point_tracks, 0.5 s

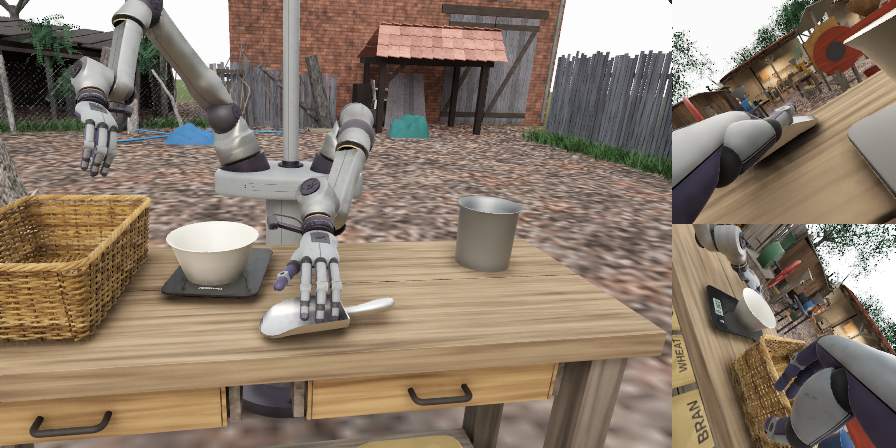R -512 -118 996, -14 99 -4, 65 6 -76, 32, tips 17 27 137, 25 76 138, 5 76 138, -14 77 133. L -49 151 801, -7 99 -11, -17 10 98, 6, tips 71 -105 88, 30 -128 131, 5 -127 136, -18 -124 131. Camera 1139, 4 -95 -32
0: (105.3, 113.0, 1.001)
1: (93.3, 168.2, 1.016)
2: (99.6, 167.4, 0.976)
3: (0.017, 0.027, 0.137)
4: (0.025, 0.076, 0.138)
5: (0.005, 0.076, 0.138)
6: (-0.014, 0.077, 0.133)
10: (311.8, 241.5, 0.814)
11: (305.6, 310.1, 0.813)
12: (307.3, 311.4, 0.788)
13: (0.071, -0.105, 0.088)
14: (0.030, -0.128, 0.131)
15: (0.005, -0.127, 0.136)
16: (-0.018, -0.124, 0.131)

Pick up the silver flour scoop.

5: (0.005, 0.077, 0.138)
10: (320.2, 233.0, 0.856)
11: (316.8, 298.2, 0.856)
12: (319.1, 299.2, 0.837)
15: (0.005, -0.112, 0.140)
16: (-0.018, -0.124, 0.132)
